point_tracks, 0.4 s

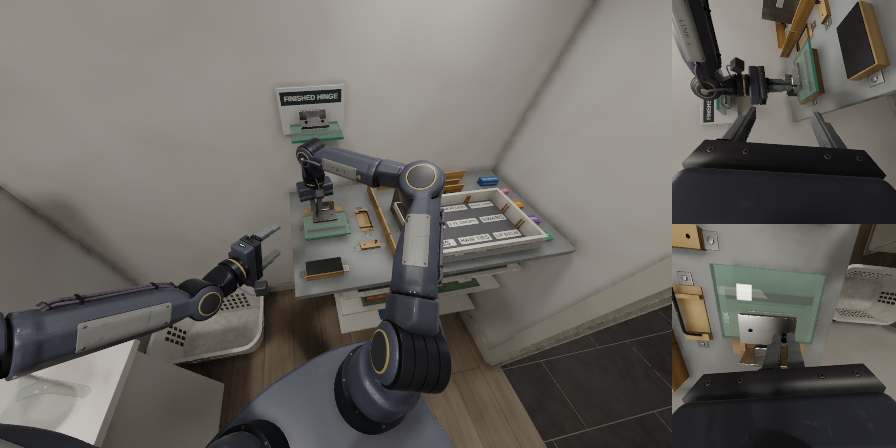R -69 -50 799, 0 67 74, -94 25 -23, 8. L -166 47 606, 45 -44 78, -14 83 55, 80. Base. Head -29 48. Camera 654, 0 -67 -74
0: (313.3, 181.9, 0.710)
1: (319.4, 208.1, 0.802)
2: (311.8, 209.9, 0.796)
10: (239.0, 266.5, 0.513)
11: (274.0, 254.1, 0.633)
12: (273.6, 225.2, 0.579)
base: (0.000, 0.000, 0.000)
head: (-0.510, 0.835)

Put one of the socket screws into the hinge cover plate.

0: (313.4, 184.7, 0.719)
1: (318.4, 210.6, 0.810)
2: (313.1, 211.9, 0.806)
10: (238.9, 266.5, 0.513)
11: (273.9, 254.2, 0.633)
12: (273.5, 225.2, 0.579)
